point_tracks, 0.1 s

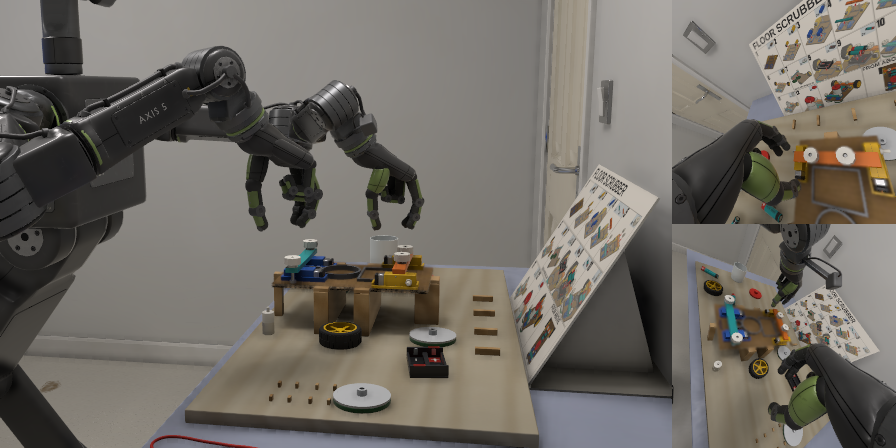R -77 -7 1027, 0 98 18, 82 -10 56, 42, tips 15 18 124, 24 76 125, 6 75 125, -10 40 66, -22 39 59. L 98 -5 1264, -1 98 18, -93 6 -35, 44, tips 15 -17 124, 24 -76 126, 6 -75 125, -10 -40 66, -21 -39 60. Base. Camera 1221, -1 -98 -18
0: (278.6, 130.8, 1.006)
1: (260.2, 219.9, 1.010)
2: (298.9, 215.4, 1.045)
3: (0.015, 0.018, 0.124)
4: (0.024, 0.076, 0.125)
5: (0.006, 0.075, 0.125)
6: (-0.010, 0.040, 0.066)
7: (-0.022, 0.039, 0.059)
10: (393.8, 149.9, 1.242)
11: (375.2, 221.3, 1.253)
12: (409.0, 219.2, 1.275)
13: (0.015, -0.017, 0.124)
14: (0.024, -0.076, 0.126)
15: (0.006, -0.075, 0.125)
16: (-0.010, -0.040, 0.066)
17: (-0.021, -0.039, 0.060)
base: (0.000, 0.000, 0.000)

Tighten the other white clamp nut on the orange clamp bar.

0: (279.7, 130.8, 1.006)
1: (260.9, 219.8, 1.010)
2: (299.7, 215.5, 1.045)
5: (0.007, 0.076, 0.126)
7: (-0.021, 0.039, 0.059)
10: (403.7, 158.1, 1.219)
11: (387.8, 231.3, 1.225)
12: (416.6, 227.6, 1.257)
13: (0.015, -0.019, 0.124)
14: (0.023, -0.074, 0.125)
15: (0.006, -0.076, 0.125)
